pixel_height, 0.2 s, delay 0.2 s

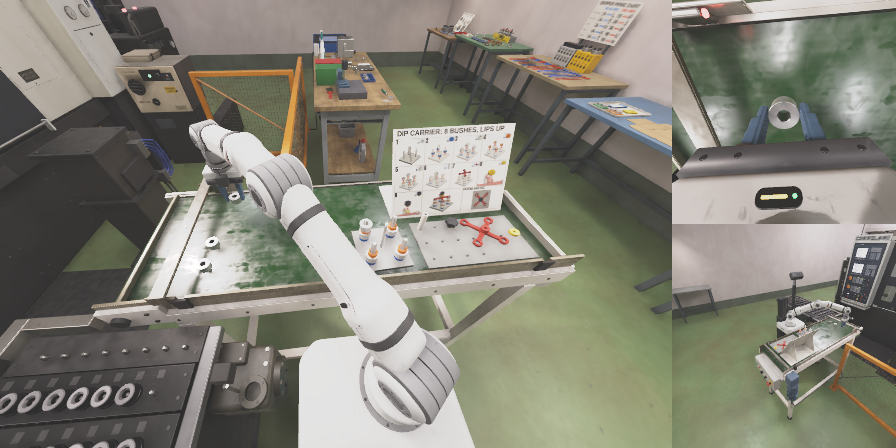R -355 521 596, 0 100 0, 99 0 13, 41. Base. Head -6 48. Camera 597, 0 74 67, 100 0 0

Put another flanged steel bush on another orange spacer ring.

R250200087500500500460
